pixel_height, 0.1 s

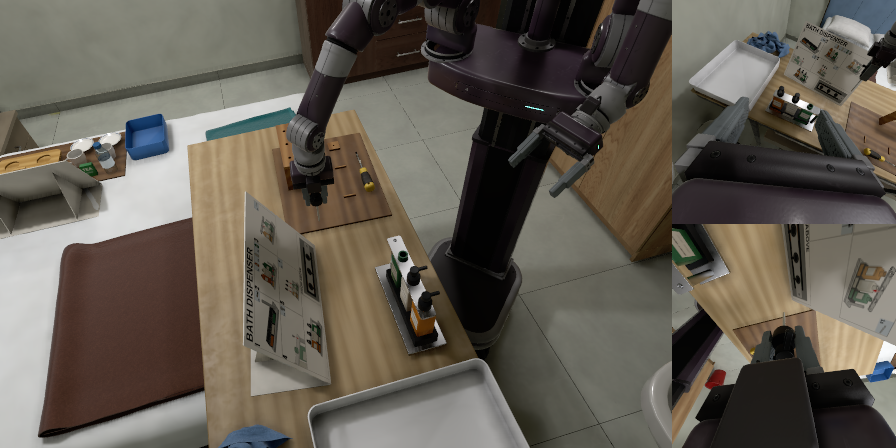R -103 802 768, -1 99 12, -99 0 -13, 31. L 351 638 647, -72 55 -43, -52 0 85, 94. Base. Camera 1062, -5 76 65, 100 7 0

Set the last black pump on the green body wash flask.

R330206263502450496490 L534174424500500500500 B500500500
